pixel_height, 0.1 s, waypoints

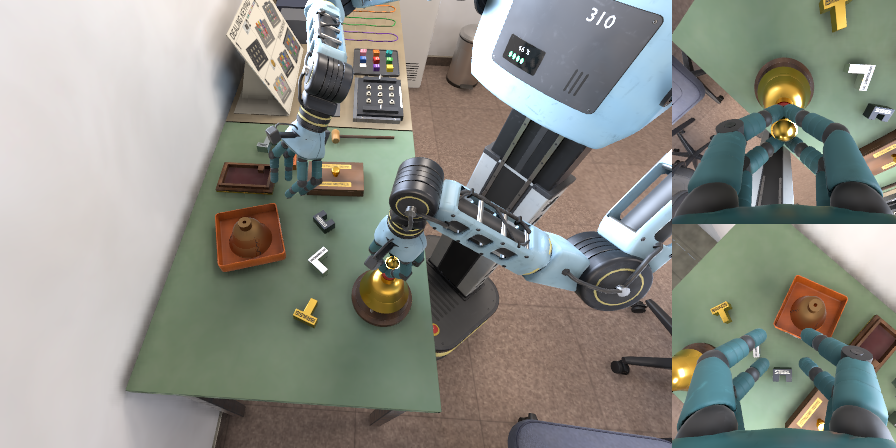R -89 529 462, -36 88 -30, -63 0 78, 35, tips 19 -26 131, 19 25 131, -19 25 131, -19 -25 131. L 117 578 303, 0 100 0, -73 0 69, 0, tips 19 6 130, 19 -7 130, -19 -7 130, -19 8 130. Base. Camera 749, 1 83 56, 100 -1 0

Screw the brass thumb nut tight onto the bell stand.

R288182220500500500499t500500500i500500500m500500500r500500500 L391263168500488500500t499494497i500512494m500511495r500488494 B501500501
